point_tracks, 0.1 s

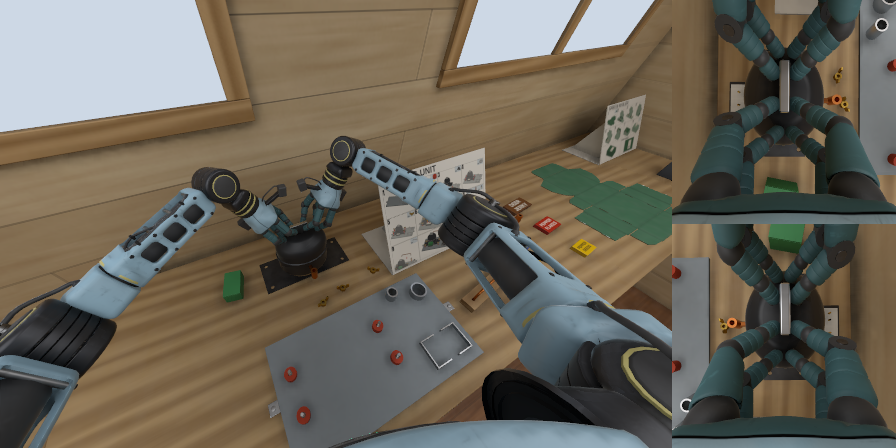R -69 1 626, -45 76 46, -44 -64 63, 8, tips 19 -11 132, 19 13 132, -19 9 131, -19 -9 131. L -134 23 606, 45 45 77, 45 64 -63, 7, tips 19 12 132, 19 -12 132, -19 -7 131, -19 10 131. Base. Camera 619, 0 -70 -72
0: (328.8, 187.2, 0.571)
1: (312.1, 226.4, 0.618)
2: (308.4, 220.1, 0.635)
3: (0.019, -0.011, 0.132)
4: (0.019, 0.013, 0.132)
5: (-0.019, 0.009, 0.131)
6: (-0.019, -0.009, 0.131)
10: (253.1, 209.5, 0.513)
11: (287.1, 234.8, 0.597)
12: (284.0, 228.1, 0.614)
13: (0.019, 0.012, 0.132)
14: (0.019, -0.012, 0.132)
15: (-0.019, -0.007, 0.131)
16: (-0.019, 0.010, 0.131)
base: (0.000, 0.000, 0.000)

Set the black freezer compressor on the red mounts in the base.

0: (328.7, 187.2, 0.571)
1: (311.7, 226.0, 0.619)
2: (308.5, 220.5, 0.634)
3: (0.019, -0.007, 0.130)
4: (0.019, 0.008, 0.129)
5: (-0.019, 0.002, 0.129)
6: (-0.019, -0.002, 0.129)
10: (253.1, 209.5, 0.513)
11: (287.1, 234.6, 0.598)
12: (284.1, 228.1, 0.614)
13: (0.019, 0.011, 0.131)
14: (0.019, -0.010, 0.131)
15: (-0.019, -0.005, 0.131)
16: (-0.019, 0.006, 0.131)
